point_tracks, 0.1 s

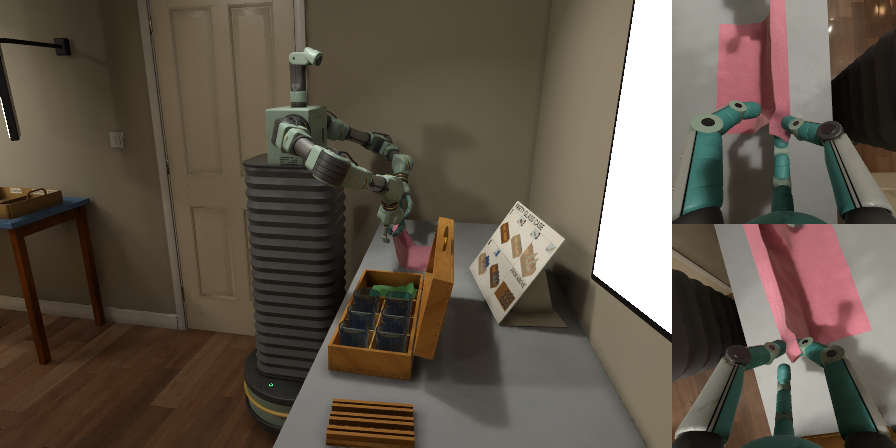R 206 34 1698, 12 66 74, 48 61 -63, 17, tips 0 -5 144, 7 7 145, -29 17 147. L 259 -33 1920, -13 95 -29, -94 -21 -27, 19, tips 0 5 144, 33 -19 147, -6 -8 144. Base. Camera 670, -1 -96 -29
0: (389.7, 210.2, 1.609)
1: (387.9, 229.2, 1.710)
2: (393.4, 235.4, 1.687)
3: (0.000, -0.005, 0.144)
4: (0.007, 0.007, 0.145)
5: (-0.029, 0.017, 0.147)
10: (399.3, 188.5, 1.955)
11: (392.5, 214.0, 1.915)
12: (401.0, 216.0, 1.926)
13: (0.000, 0.005, 0.144)
14: (0.033, -0.019, 0.147)
15: (-0.006, -0.008, 0.144)
base: (0.000, 0.000, 0.000)

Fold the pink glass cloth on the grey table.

0: (398.5, 212.5, 1.605)
1: (396.3, 232.9, 1.701)
2: (399.6, 236.6, 1.687)
3: (0.000, 0.003, 0.140)
4: (-0.002, -0.001, 0.139)
5: (-0.030, 0.017, 0.147)
10: (406.5, 190.5, 1.948)
11: (400.5, 216.6, 1.913)
12: (405.8, 217.9, 1.920)
13: (0.000, -0.002, 0.140)
14: (0.033, -0.018, 0.146)
15: (0.002, 0.001, 0.138)
base: (0.000, 0.000, 0.001)
